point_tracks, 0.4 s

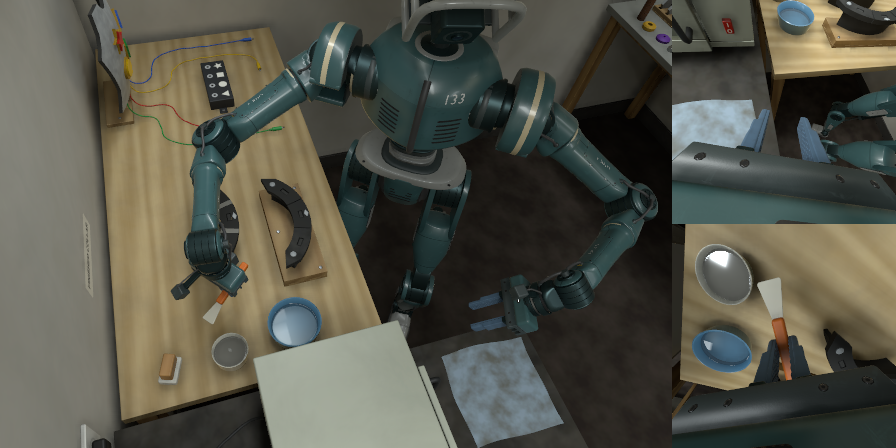R -238 141 1136, 2 47 88, -84 -47 27, 15. L 305 199 1122, -75 34 56, 7 -81 58, 40. Base. Camera 1139, 6 -57 -82
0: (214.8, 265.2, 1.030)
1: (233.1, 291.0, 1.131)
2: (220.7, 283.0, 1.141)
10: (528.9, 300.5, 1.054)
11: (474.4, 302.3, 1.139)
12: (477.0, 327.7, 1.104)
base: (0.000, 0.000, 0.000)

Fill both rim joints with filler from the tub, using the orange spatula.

0: (214.1, 276.1, 1.018)
1: (232.2, 300.9, 1.118)
2: (227.1, 294.3, 1.127)
10: (528.9, 300.3, 1.054)
11: (474.4, 302.3, 1.139)
12: (477.0, 327.7, 1.104)
